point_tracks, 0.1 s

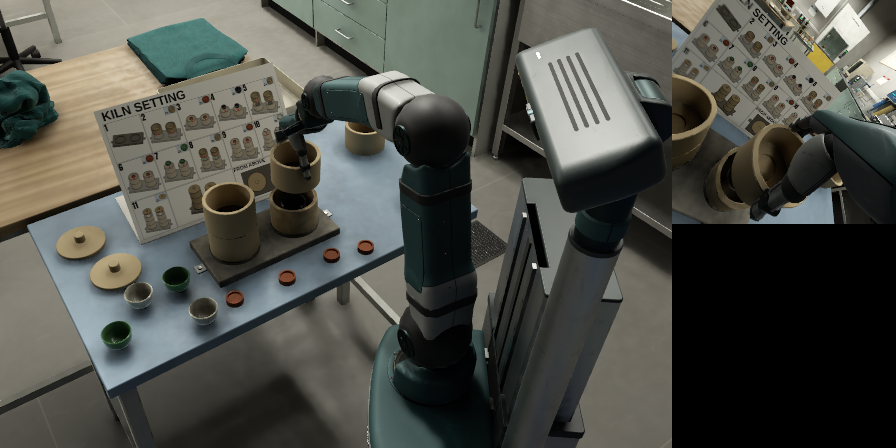R -86 -136 1383, 0 74 67, -45 -60 66, 96, tips 15 -11 123, 22 108 123, 4 104 125. Base. Camera 1006, 0 -75 -66
0: (291.5, 109.2, 1.303)
1: (305.7, 173.4, 1.345)
2: (283.2, 144.0, 1.422)
3: (0.015, -0.011, 0.123)
4: (0.022, 0.108, 0.123)
5: (0.004, 0.104, 0.125)
base: (0.000, 0.000, 0.000)

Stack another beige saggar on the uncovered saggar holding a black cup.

0: (288.5, 118.5, 1.313)
1: (301.9, 180.9, 1.357)
2: (280.8, 153.9, 1.428)
3: (0.014, 0.014, 0.126)
4: (0.020, 0.086, 0.128)
5: (0.005, 0.088, 0.126)
